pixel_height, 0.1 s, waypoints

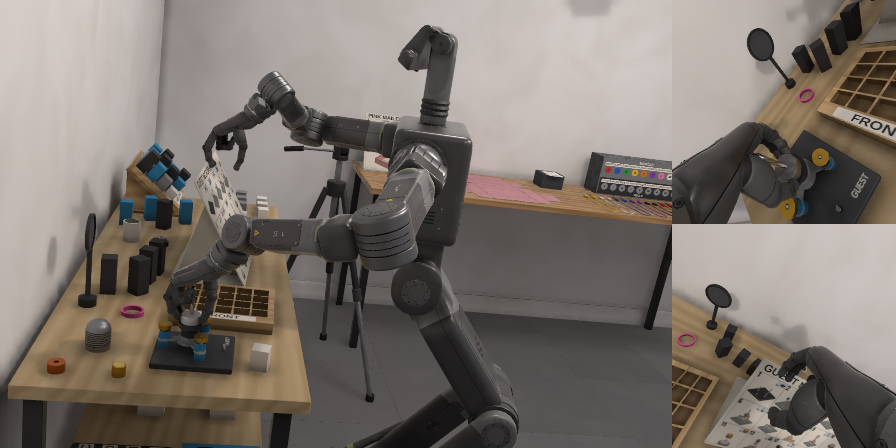R -226 377 1744, 0 100 0, -100 0 10, 45, tips 15 17 124, 24 77 125, 7 77 126, -10 40 66, -21 40 59. L -208 602 1326, 0 100 -1, 95 0 -30, 34, tips 15 -22 124, 24 -70 125, 6 -73 126, -9 -40 59, -21 -40 54. Base. Camera 690, 4 27 96, 99 -14 0

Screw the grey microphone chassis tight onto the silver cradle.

R224163312500500500499t499500500i500499500m500500500r500500500l500500500 L191314086501561500486t502477494i499509498m500513496r500499498l500498497 B500500500
